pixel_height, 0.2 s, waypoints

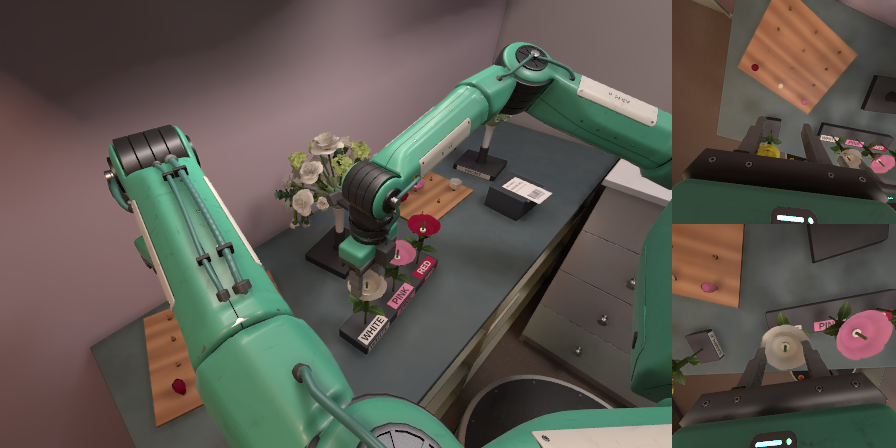R 42 514 430, -1 100 -1, 64 1 77, 52. L -205 404 338, 0 100 1, 61 -1 79, 53. Base. Camera 687, -2 65 76, 100 3 0

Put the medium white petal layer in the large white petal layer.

R367278174501500498497 L207282284498500499500 B500499500
